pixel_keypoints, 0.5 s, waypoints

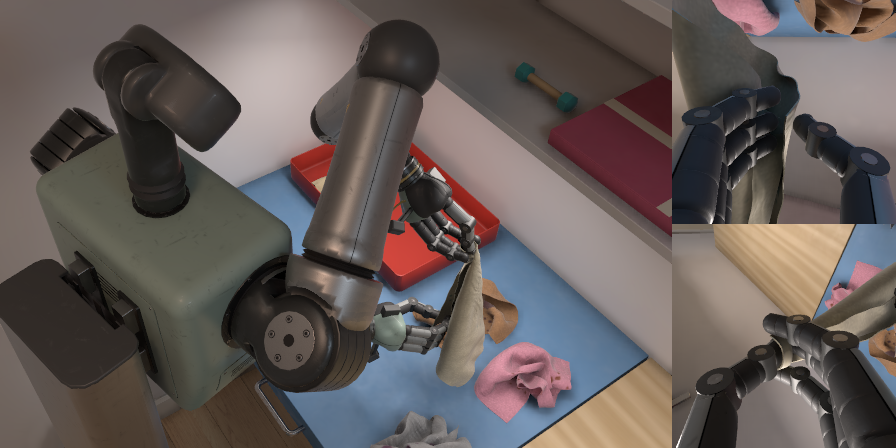R 214 38 1275, 64 74 20, -56 28 78, 0, tips 0 -4 144, 23 -6 143, 0 10 150, -23 -6 143. L 195 188 1477, 92 -1 38, -28 -70 65, 12, tips 0 17 145, 23 -12 147, 0 -12 147, -23 -12 147. Base. Camera 1349, 1 -69 -73

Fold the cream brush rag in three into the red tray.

R583452500633530498622536502t500513494i500499499m500483493r500500500 L544650500598639497602650503t500493500i500511500m500509500r500510500 B500500500
